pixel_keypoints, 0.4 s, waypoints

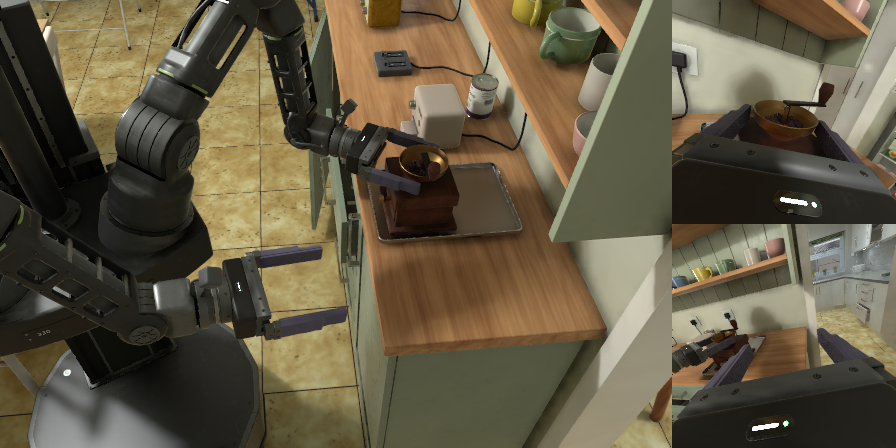R -16 88 876, 94 -13 31, 30 70 -64, 110. L 172 -110 1154, 91 33 -24, -41 67 -62, 110. Camera 1692, 0 -68 -74

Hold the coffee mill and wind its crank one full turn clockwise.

R456546614508480606541561620 L527339462562423485590365482
